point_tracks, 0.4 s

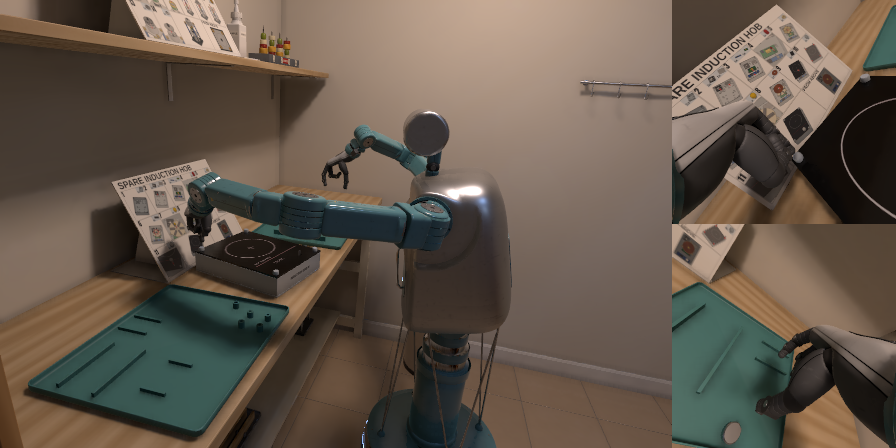R -4 -159 1579, -6 94 32, -89 -20 41, 44, tips 18 1 124, 24 84 125, 5 34 76. L -385 42 1136, -5 88 48, 69 38 -62, 0, tips 21 -44 80, 17 -46 124, 6 -44 75. Base. Camera 529, 6 -95 -32
0: (335.8, 152.6, 1.541)
1: (341.1, 184.2, 1.566)
2: (326.8, 181.7, 1.593)
3: (0.018, 0.001, 0.124)
4: (0.024, 0.084, 0.125)
5: (0.005, 0.034, 0.076)
10: (195.2, 199.7, 1.078)
11: (201.7, 239.2, 1.130)
12: (198.4, 236.4, 1.142)
13: (0.021, -0.044, 0.080)
14: (0.017, -0.046, 0.124)
15: (0.006, -0.044, 0.075)
base: (0.000, 0.000, 0.000)

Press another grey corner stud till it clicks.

0: (335.7, 152.6, 1.541)
1: (341.0, 184.2, 1.566)
2: (326.8, 181.7, 1.592)
3: (0.018, 0.000, 0.124)
10: (195.1, 206.7, 1.084)
11: (201.7, 245.6, 1.136)
12: (198.3, 242.7, 1.148)
14: (0.017, -0.047, 0.125)
